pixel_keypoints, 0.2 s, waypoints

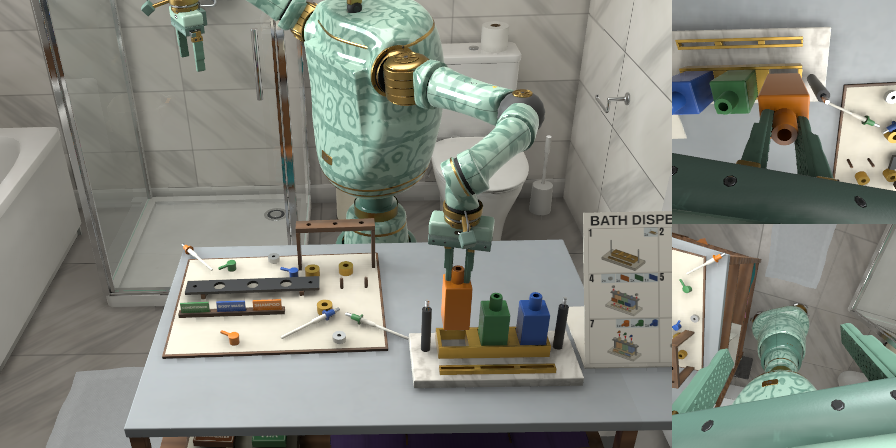R -348 -400 1830, 4 85 53, -47 -45 76, 110. L 227 93 1406, 3 84 53, -96 -12 24, 23. Base. Camera 1032, -3 -85 -53

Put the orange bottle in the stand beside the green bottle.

R349179500 L624500505611579504629583506 B500500500
